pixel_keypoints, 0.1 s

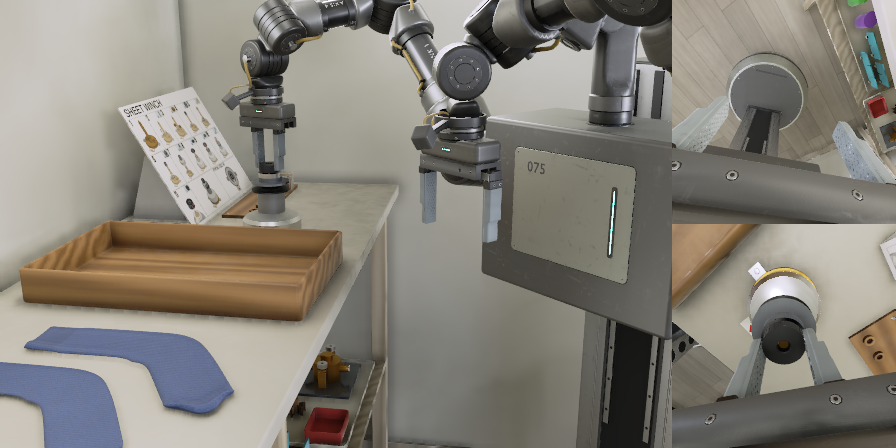R -134 -123 1574, 2 96 27, -80 -14 58, 40. L 170 -1 1086, 2 96 27, -57 -21 79, 110. Base. Camera 468, -2 -96 -27

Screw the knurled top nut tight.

R429319500437411496428404504 L622370500 B500500500
